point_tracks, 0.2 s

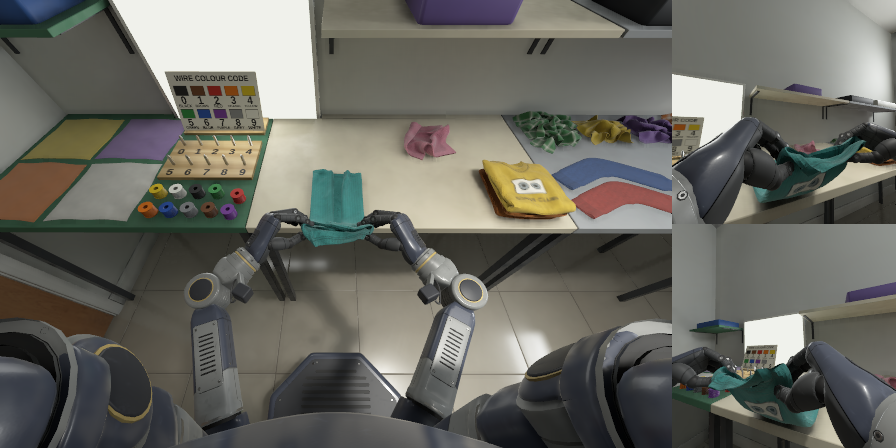R 63 10 558, -82 -7 57, 0 -99 -13, 0, tips 16 39 124, 20 55 125, 4 53 126, -13 48 122, -28 50 109. L -66 8 560, 82 -7 57, 0 99 13, 1, tips 16 -39 123, 22 -55 125, 4 -55 125, -12 -50 122, -27 -52 109. Base. Head 0 55. Camera 1356, 0 -57 -82
0: (415.5, 232.5, 0.490)
1: (362.6, 231.8, 0.560)
2: (362.7, 223.1, 0.557)
3: (0.016, 0.039, 0.124)
4: (0.020, 0.055, 0.125)
5: (0.004, 0.053, 0.126)
6: (-0.013, 0.048, 0.122)
7: (-0.028, 0.050, 0.109)
10: (253.5, 231.6, 0.492)
11: (306.5, 231.1, 0.562)
12: (306.3, 222.1, 0.559)
13: (0.016, -0.039, 0.123)
14: (0.022, -0.055, 0.125)
15: (0.004, -0.055, 0.125)
16: (-0.012, -0.050, 0.122)
17: (-0.027, -0.052, 0.109)
base: (0.000, 0.000, 0.000)
head: (0.002, 0.958)

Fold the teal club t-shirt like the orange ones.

0: (419.1, 224.0, 0.469)
1: (363.6, 227.2, 0.538)
2: (363.7, 218.1, 0.538)
3: (0.018, 0.061, 0.115)
4: (0.020, 0.043, 0.121)
5: (0.004, 0.046, 0.122)
10: (249.9, 222.9, 0.471)
11: (305.3, 226.4, 0.540)
12: (305.2, 217.3, 0.540)
13: (0.018, -0.058, 0.115)
14: (0.020, -0.043, 0.120)
15: (0.005, -0.049, 0.123)
